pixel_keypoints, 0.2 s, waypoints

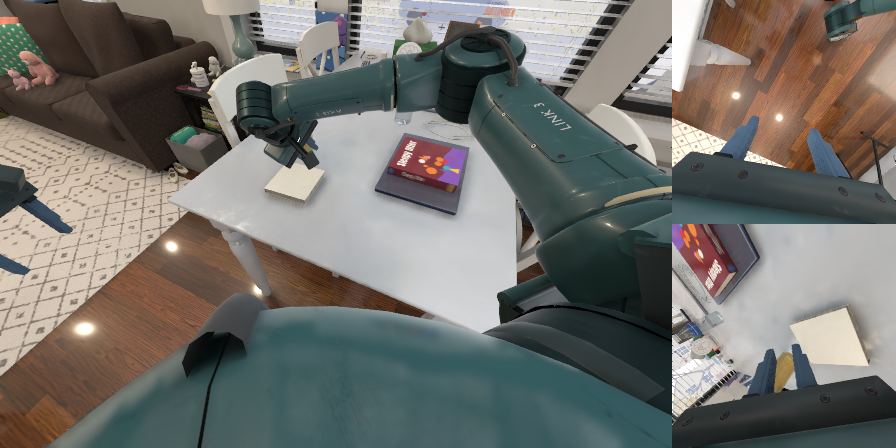R -64 -172 565, 27 2 96, -55 83 13, 23. L -475 35 380, 0 63 77, -14 77 -63, 68. Camera 473, 0 -63 -78

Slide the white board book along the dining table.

R445355535477382524463405524 L124449500
